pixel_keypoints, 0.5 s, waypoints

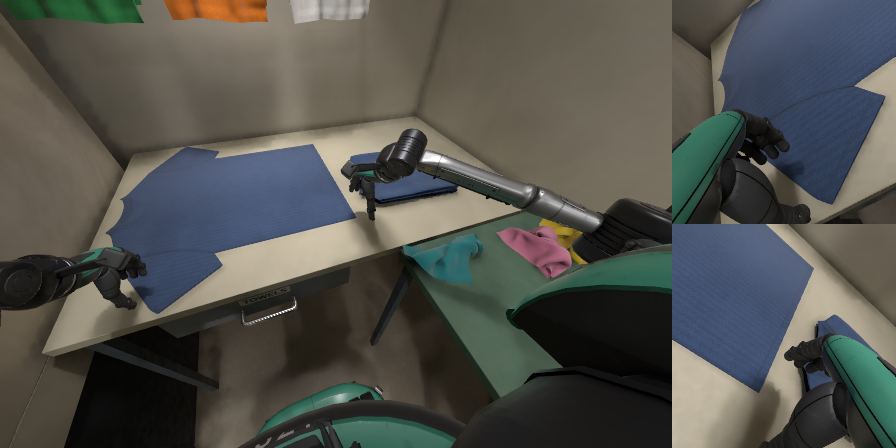R 70 -61 599, -3 68 73, -34 -69 63, 96, tips 15 -12 123, 21 106 124, 4 106 125, -13 107 122, -28 104 102. L -403 126 448, -2 70 72, 35 68 -65, 58, tips 15 -10 125, 21 -83 125, 4 -83 125, -12 -83 122, -27 -85 109. Base. Head -20 43. Camera 1345, 3 -68 -73

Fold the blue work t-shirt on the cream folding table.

R531405499535486499517445499 L255527522296604528304560515t500500500i500500500m500500500r500499500l500500500 B500500500
